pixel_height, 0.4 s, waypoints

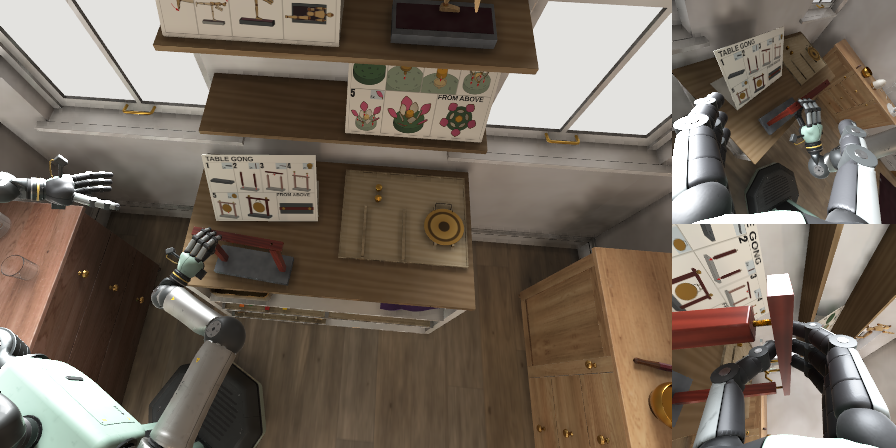R -401 1178 459, 57 -7 82, -5 -100 -6, 10, tips 0 -15 144, 23 13 146, 0 13 146, -23 13 146. L -642 974 512, 78 58 23, 52 -42 -74, 126, tips 0 76 145, 23 -74 147, 0 -74 147, -23 -74 147. Base. Camera 1479, 0 92 39, 100 0 0

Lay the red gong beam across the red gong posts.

R214238283500500500490t500526487i500484493m500483492r500485493 L109192505i500500500m500500500r500500500 B500500500
